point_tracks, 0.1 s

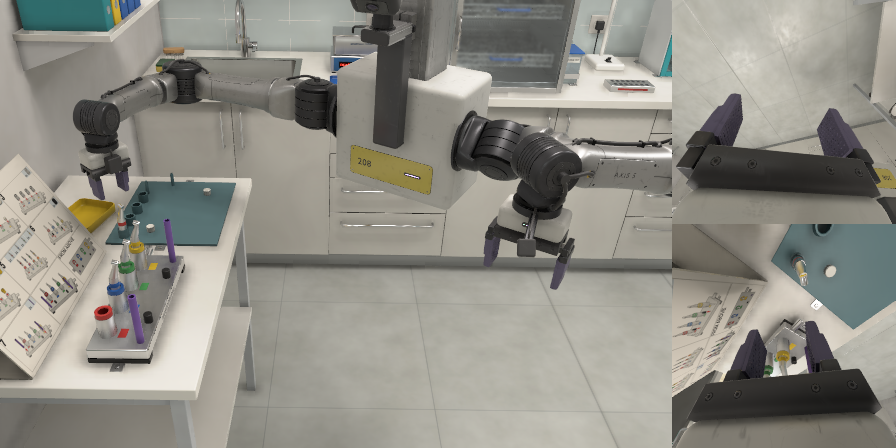R -521 -83 1415, -2 85 52, 69 -37 63, 50. L 291 64 947, -1 85 53, -84 -29 45, 94. Base. Camera 851, 2 -85 -53
0: (100.3, 139.3, 1.352)
1: (95.6, 192.4, 1.393)
2: (123.4, 182.3, 1.437)
10: (537.5, 196.9, 0.884)
11: (487.8, 252.9, 0.973)
12: (560.1, 276.9, 0.921)
base: (0.000, 0.000, 0.000)

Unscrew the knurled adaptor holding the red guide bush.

0: (97.0, 146.6, 1.303)
1: (91.7, 200.9, 1.346)
2: (121.6, 191.0, 1.387)
10: (537.6, 197.0, 0.884)
11: (487.8, 253.0, 0.973)
12: (560.1, 277.0, 0.921)
